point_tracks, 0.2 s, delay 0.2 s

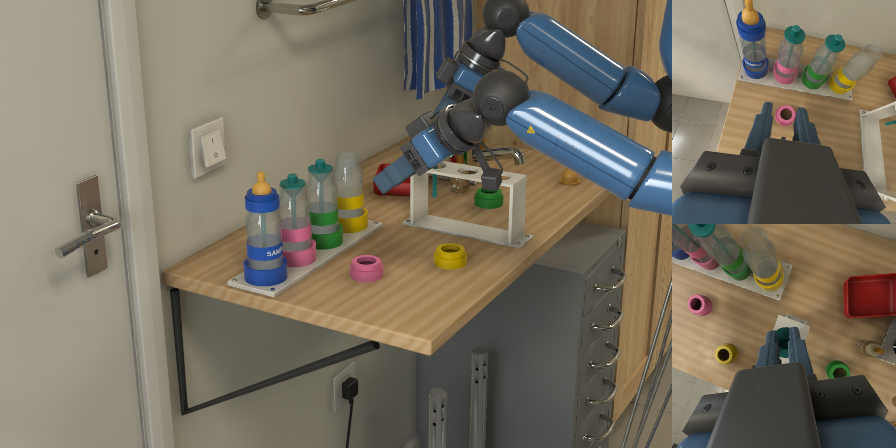R 169 -161 1894, -48 81 34, 4 -37 93, 15. L 81 -68 1656, -64 46 62, 53 -32 78, 29. Base. Camera 731, -2 -93 -37
0: (471.9, 67.3, 1.853)
1: (435.4, 131.1, 1.878)
2: (434.5, 125.0, 1.910)
10: (446.5, 135.7, 1.581)
11: (398.0, 172.2, 1.675)
12: (381.6, 181.8, 1.637)
base: (0.000, 0.000, 0.000)

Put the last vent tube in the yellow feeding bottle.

0: (469.1, 28.1, 1.827)
1: (432.2, 93.1, 1.853)
2: (431.4, 87.9, 1.884)
10: (446.5, 135.8, 1.581)
11: (398.0, 172.2, 1.675)
12: (381.6, 181.9, 1.637)
